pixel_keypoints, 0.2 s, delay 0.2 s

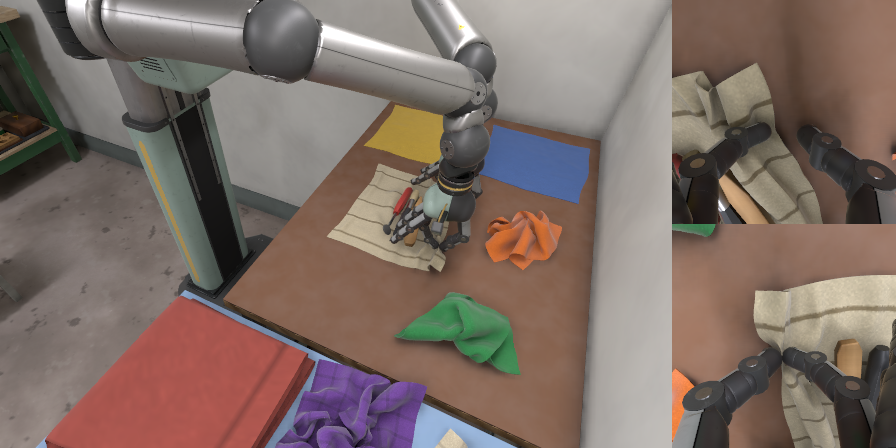R 208 38 803, 1 72 69, -93 -26 27, 0, tips 0 -11 145, 23 87 141, 0 6 147, -23 87 141. L 275 -63 927, 2 71 70, 71 48 -51, 20, tips 0 19 145, 23 -102 129, 0 -18 147, -23 -98 133. Base. Camera 1429, -2 -71 -70

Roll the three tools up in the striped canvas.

R613459500607529499595524501t500517492i500500500m500475486r500500500 L626396503624466500607453504t500501500i500500500m500500500r500496496 B500500500
